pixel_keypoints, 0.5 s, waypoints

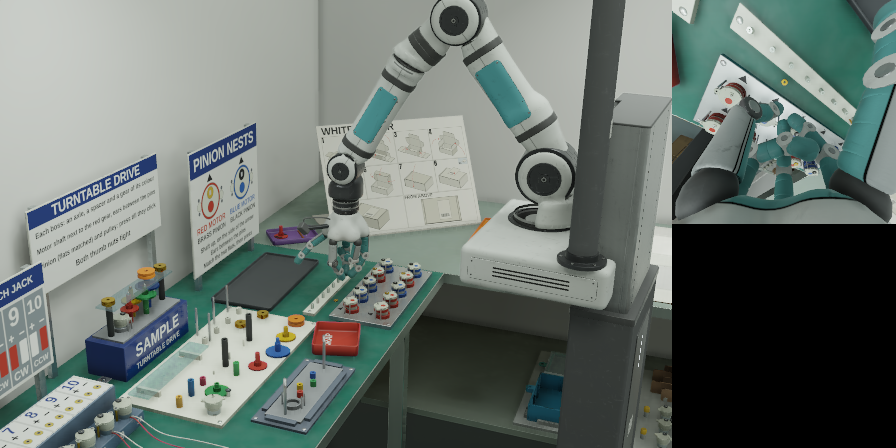R 22 110 2042, 0 94 35, 61 -28 74, 10, tips 0 -14 147, 111 -36 130, 7 10 147, -7 10 147, 20 7 93. Camera 885, 0 -94 -35

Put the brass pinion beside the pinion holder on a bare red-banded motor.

R499528505496602506502597504t500500501i502499498m499500500r501500500l500500500
